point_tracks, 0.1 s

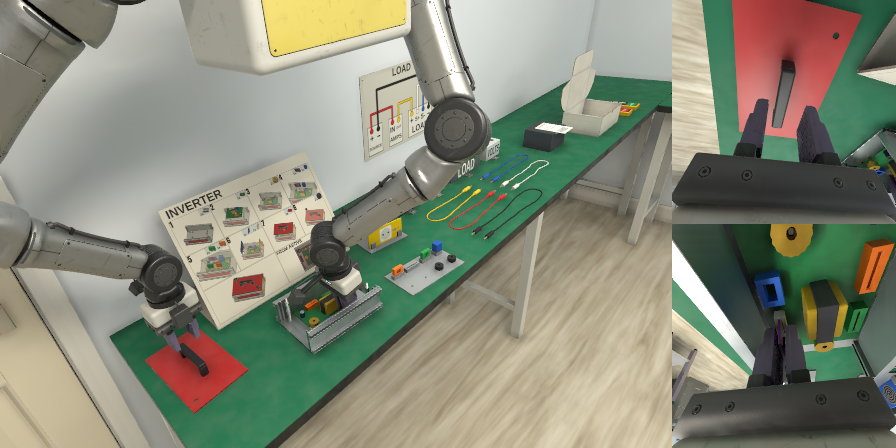R 25 173 963, 24 76 60, -64 -34 69, 8. L -312 228 873, 10 85 51, 67 -44 59, 34. Base. Camera 694, -10 -85 -52
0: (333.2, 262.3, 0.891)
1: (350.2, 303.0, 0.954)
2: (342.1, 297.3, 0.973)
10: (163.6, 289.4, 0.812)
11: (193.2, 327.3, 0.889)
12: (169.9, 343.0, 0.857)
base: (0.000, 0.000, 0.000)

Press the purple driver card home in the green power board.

0: (333.9, 266.2, 0.897)
1: (349.6, 305.6, 0.963)
2: (343.7, 301.4, 0.977)
10: (163.4, 289.3, 0.812)
11: (193.1, 327.3, 0.889)
12: (169.7, 342.9, 0.857)
